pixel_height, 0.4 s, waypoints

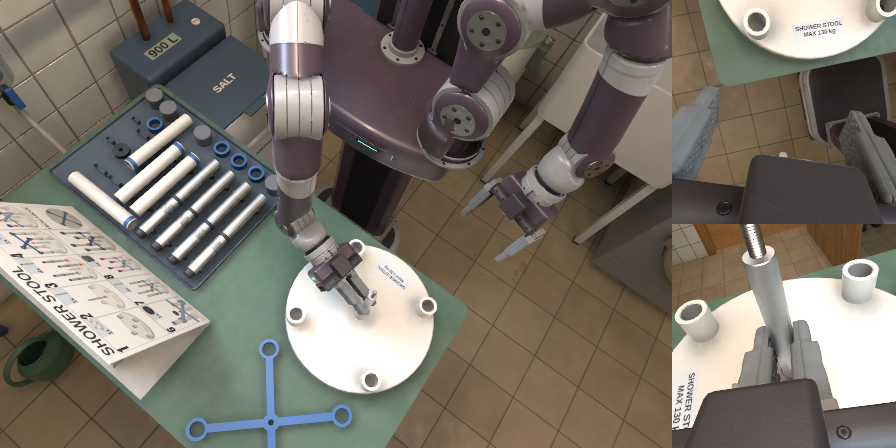R 149 873 230, 66 35 -67, -71 0 -70, 15. L 357 729 334, -34 92 -21, -52 0 85, 94. Base. Camera 968, 9 90 42, 99 -10 0

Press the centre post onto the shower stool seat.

R364303097502500501485 L485232239500500500500 B500500500
